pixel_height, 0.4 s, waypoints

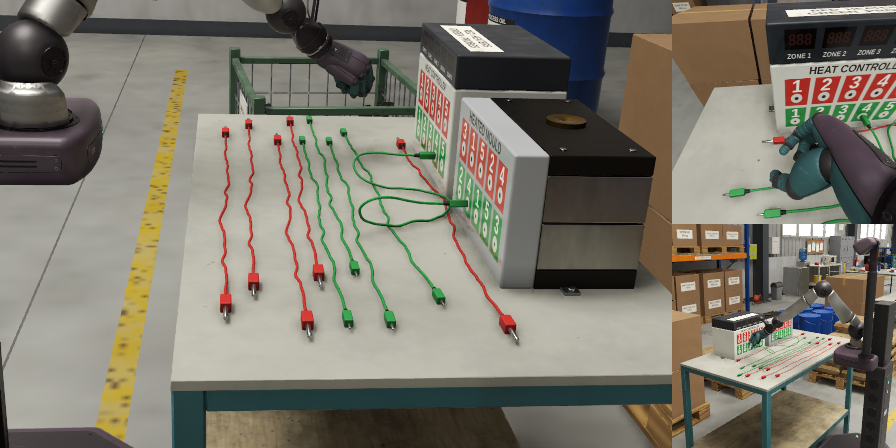R 58 452 1959, 13 81 58, 96 5 -27, 12, tips 15 28 124, 15 66 126, 6 44 74, -10 40 66, -21 39 59. Base. Camera 574, 2 36 93, 100 -5 0

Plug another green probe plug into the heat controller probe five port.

R347105074498461496499t499500500i500500500m500500500r500500499l500500500 B500500500
